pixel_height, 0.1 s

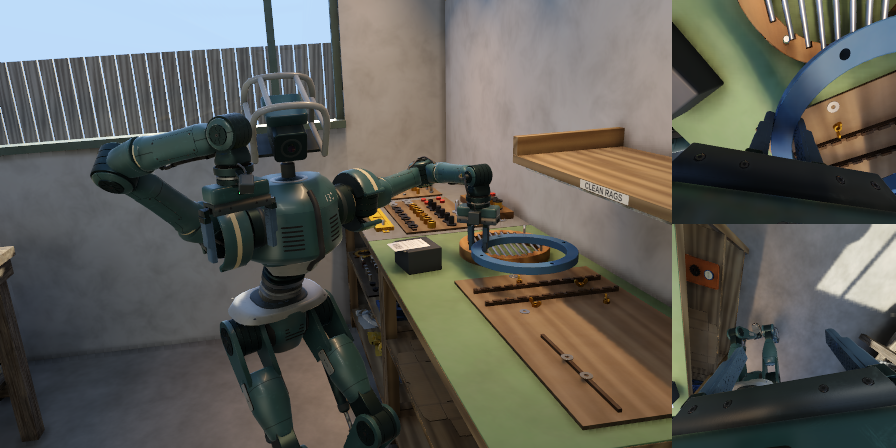R -190 308 931, 0 100 0, -80 0 -60, 110. L 377 530 1477, 1 100 -1, 86 -1 -51, 28. Base. Camera 623, -2 28 96, 100 7 0

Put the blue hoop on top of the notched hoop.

R242247315500500500500 L478245094499500499472 B466519500
